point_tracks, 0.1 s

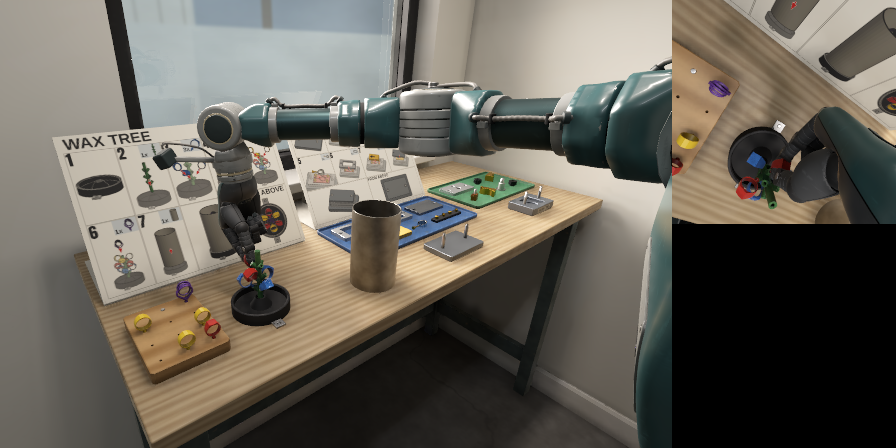R -146 59 670, 42 89 -19, -38 36 85, 0, tips 15 40 123, 17 51 125, 7 45 63, -10 43 56, -22 42 51. Camera 414, 2 -91 -41
0: (223.3, 196.0, 0.693)
1: (250.1, 256.0, 0.661)
2: (247.8, 259.4, 0.678)
3: (0.015, 0.040, 0.123)
4: (0.017, 0.051, 0.125)
5: (0.007, 0.045, 0.063)
6: (-0.010, 0.043, 0.056)
7: (-0.022, 0.042, 0.051)

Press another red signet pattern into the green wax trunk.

0: (224.3, 197.9, 0.692)
1: (250.9, 258.4, 0.661)
2: (248.5, 261.6, 0.678)
3: (0.016, 0.050, 0.119)
4: (0.019, 0.039, 0.120)
6: (-0.010, 0.042, 0.056)
